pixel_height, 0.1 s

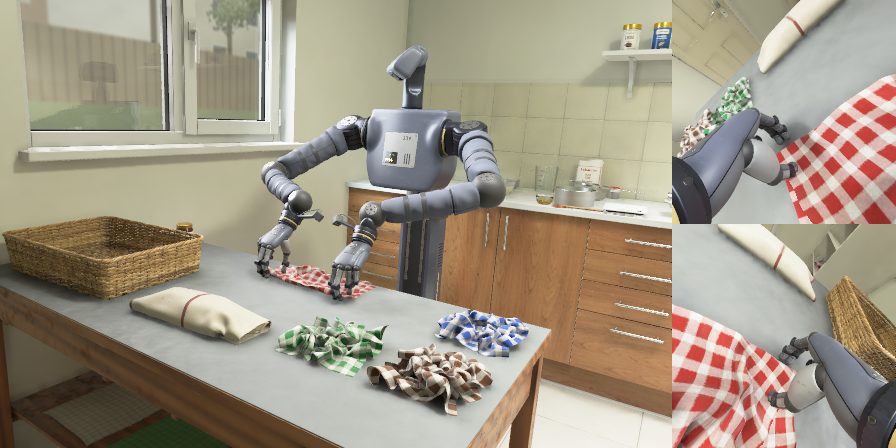R -161 447 1428, -1 100 -1, -70 -1 -71, 52, tips 15 13 124, 23 80 126, 6 80 126, -10 40 66, -22 39 60. L 37 448 1263, 0 100 -1, 57 1 82, 36, tips 14 -21 125, 23 -72 126, 6 -71 125, -10 -40 66, -22 -39 60. Base. Camera 463, 1 21 98, 100 -4 0

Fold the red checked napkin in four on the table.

R273271014500500500490t500505500i500495500m500494500l500500500 L342293013500500500489t501494500i500506500m500505500r500500500l500500500 B500500500
